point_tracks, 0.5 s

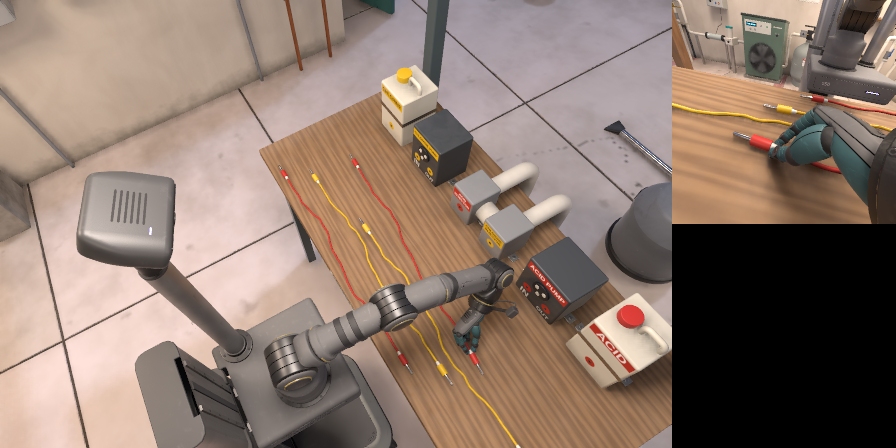R 348 325 1204, 25 88 40, -95 31 -7, 0, tips 15 32 105, 14 48 106, 5 37 56. Base. Camera 2106, -10 -50 -86
0: (462.4, 311.0, 1.156)
1: (472.6, 346.9, 1.205)
2: (465.4, 349.4, 1.204)
3: (0.015, 0.032, 0.105)
4: (0.014, 0.048, 0.106)
5: (0.005, 0.037, 0.056)
base: (0.000, 0.000, 0.000)

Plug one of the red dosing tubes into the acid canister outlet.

0: (470.1, 316.7, 1.101)
1: (486.7, 349.2, 1.154)
2: (480.4, 354.0, 1.150)
3: (0.013, 0.041, 0.102)
4: (0.014, 0.039, 0.104)
5: (0.005, 0.038, 0.053)
